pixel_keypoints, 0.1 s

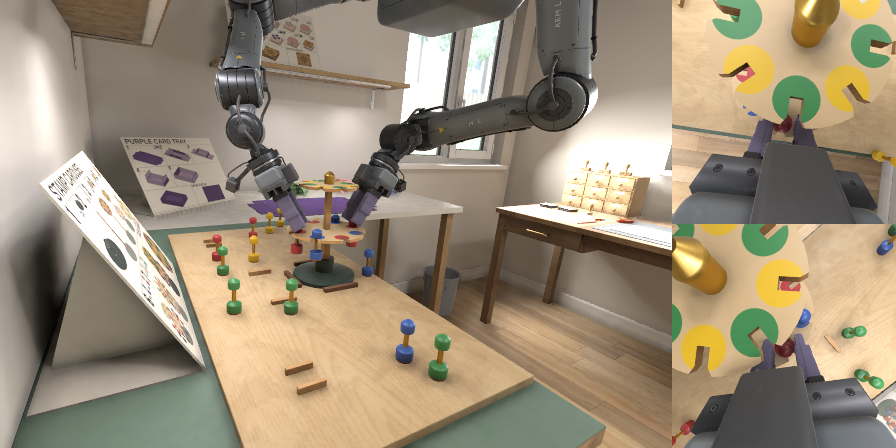R -78 -4 746, 47 86 21, -1 24 -97, 31. L 39 -16 813, -50 86 -5, -49 -24 84, 31. Base. Camera 335, 6 -97 -25

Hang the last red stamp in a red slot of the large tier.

R430413497 L545412502513476503525482503 B500500500
